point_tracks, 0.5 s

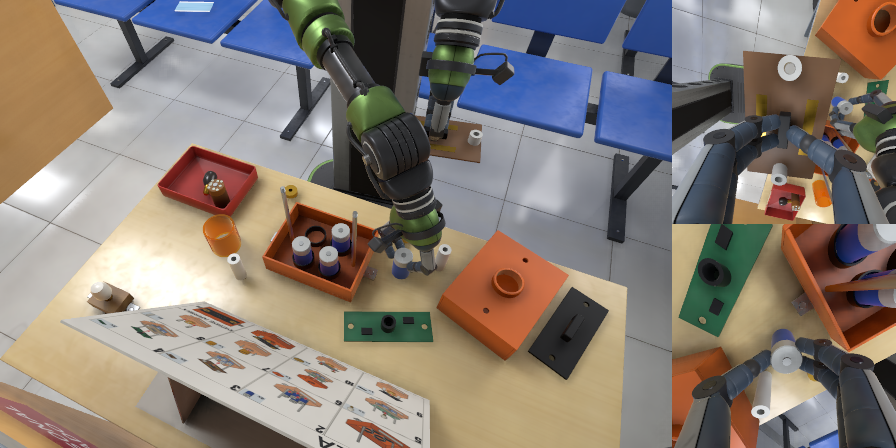R 121 59 730, -2 53 85, -61 -68 41, 23, tips 0 -20 144, 12 21 146, -12 21 147. L 163 -156 673, 3 54 84, -24 82 -52, 5, tips 0 11 143, 12 -12 145, -12 -11 145. Base. Camera 693, -2 -57 -82
0: (415.7, 220.2, 0.628)
1: (411.8, 265.3, 0.721)
2: (395.2, 247.8, 0.739)
3: (0.000, -0.020, 0.144)
4: (0.012, 0.021, 0.146)
5: (-0.012, 0.021, 0.147)
10: (450.1, 64.4, 0.572)
11: (434.0, 133.3, 0.666)
12: (435.7, 122.4, 0.679)
13: (0.000, 0.011, 0.143)
14: (0.012, -0.012, 0.145)
15: (-0.012, -0.011, 0.145)
base: (0.000, 0.000, 0.000)

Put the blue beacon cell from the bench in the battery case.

0: (419.1, 207.4, 0.601)
1: (411.5, 252.8, 0.697)
2: (400.2, 241.1, 0.708)
3: (0.000, 0.002, 0.135)
4: (0.012, 0.002, 0.139)
5: (-0.012, 0.000, 0.139)
10: (450.0, 65.0, 0.572)
11: (434.1, 132.5, 0.668)
12: (435.4, 123.9, 0.679)
13: (0.000, -0.012, 0.131)
14: (0.012, 0.013, 0.131)
15: (-0.012, 0.013, 0.131)
